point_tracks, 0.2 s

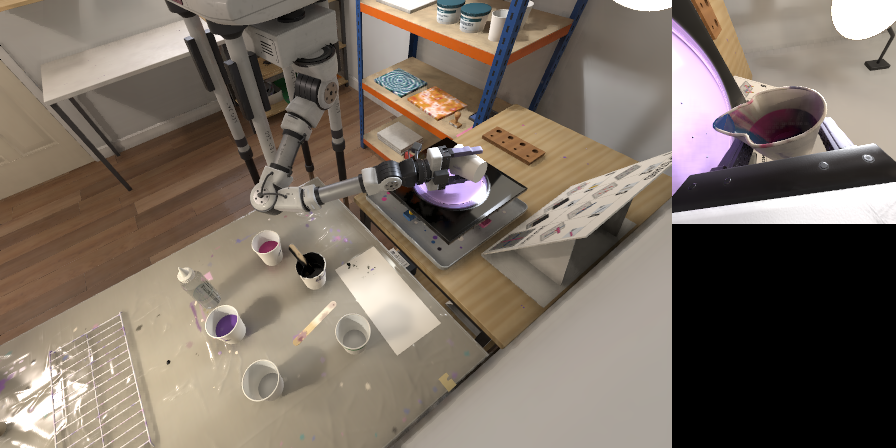R 364 -158 806, 99 -13 -6, -13 -67 -73, 75. Base. Camera 774, -9 -60 -79
0: (426.7, 169.5, 0.813)
1: (469.1, 177.2, 0.840)
2: (476.1, 147.9, 0.771)
base: (0.000, 0.000, 0.000)

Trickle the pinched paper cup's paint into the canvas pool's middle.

0: (426.0, 169.5, 0.814)
1: (469.0, 176.5, 0.838)
2: (474.8, 147.2, 0.773)
